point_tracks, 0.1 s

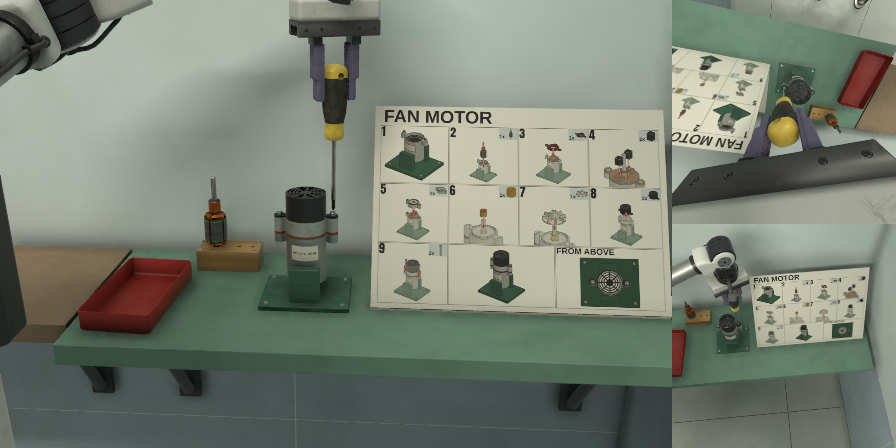R -2 -178 979, 0 94 34, -94 11 -31, 33. Camera 472, 0 -94 -34
0: (333.8, -3.6, 0.938)
1: (351.8, 89.0, 0.988)
2: (314.7, 91.0, 0.971)

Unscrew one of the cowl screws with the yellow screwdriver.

0: (332.8, -3.6, 0.938)
1: (348.7, 90.5, 0.976)
2: (316.8, 89.4, 0.983)
